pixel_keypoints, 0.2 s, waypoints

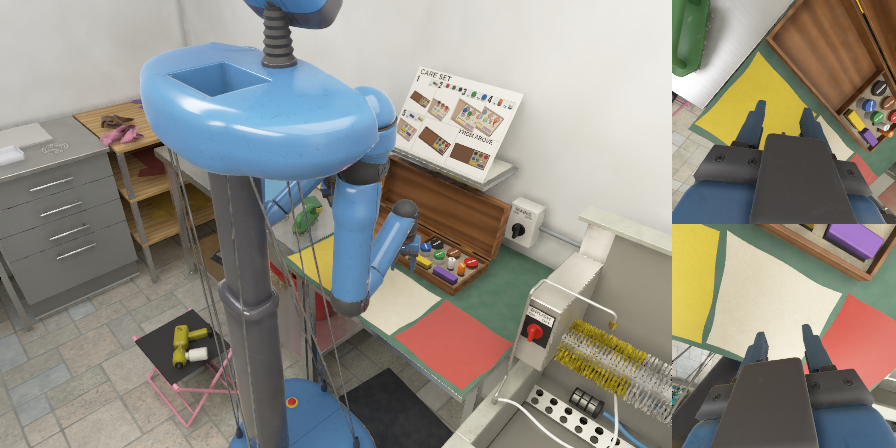R 211 134 1526, 6 75 66, 97 11 -22, 50. L 24 -59 1722, 25 65 72, 95 -2 -31, 50. Base. Camera 1949, 0 -83 -56

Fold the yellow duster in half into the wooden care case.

R561517513547558509569560514 L495440506512475507493478503 B500500500
